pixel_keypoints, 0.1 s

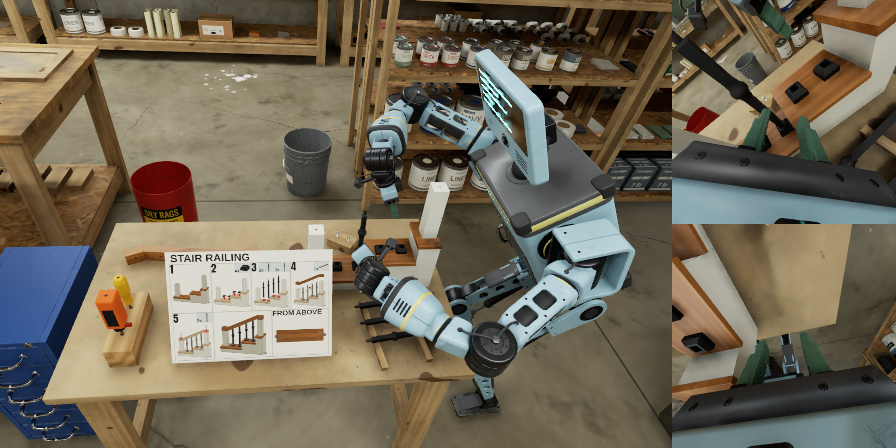R 190 -47 1422, 30 69 65, -10 -66 74, 44. L 102 93 1265, 7 -17 98, 64 76 9, 38. Base. Camera 1058, 7 -75 -66

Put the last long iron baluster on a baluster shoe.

R548436500559486500555468500 L536562497540566496533538500 B500500500
